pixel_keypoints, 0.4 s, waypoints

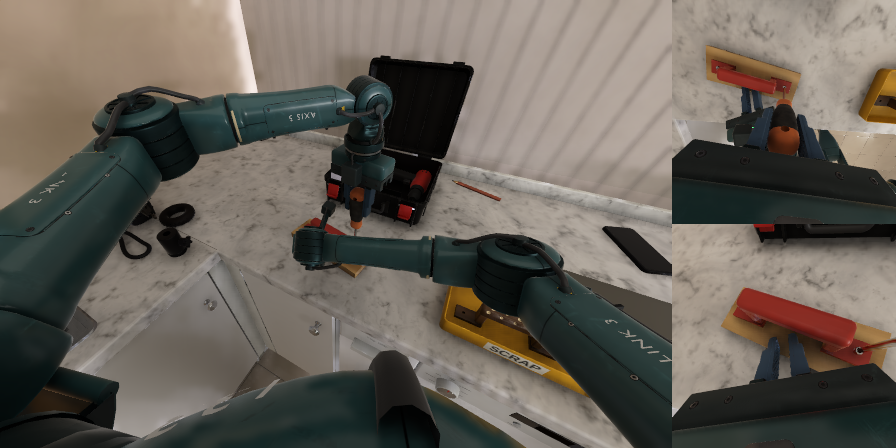R -35 57 648, 5 8 100, 100 7 -5, 14. L 46 -37 518, -2 74 67, 80 41 -44, 32. Base. Head 11 43. Camera 516, 0 -73 -68

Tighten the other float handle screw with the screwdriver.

R482533507480532505492533506 L526397505520479514520470498 B500500500 E497500
